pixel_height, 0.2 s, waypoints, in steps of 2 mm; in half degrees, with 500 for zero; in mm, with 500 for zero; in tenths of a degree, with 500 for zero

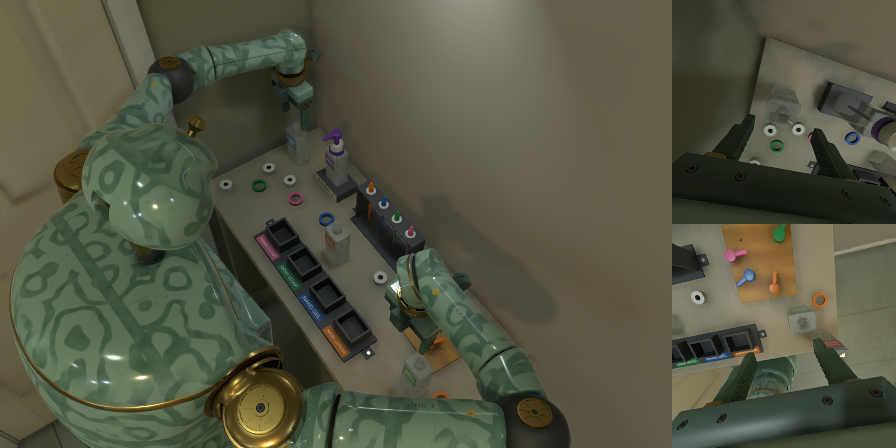R 133 994 450, 0 100 1, 58 1 -81, 73. L -109 1041 1061, 0 100 -1, 62 -1 -78, 73. Base. Camera 2025, 0 82 57, 100 1 0

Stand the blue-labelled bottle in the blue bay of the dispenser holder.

R419346499500503500500 L294115492501500500500 B500500500
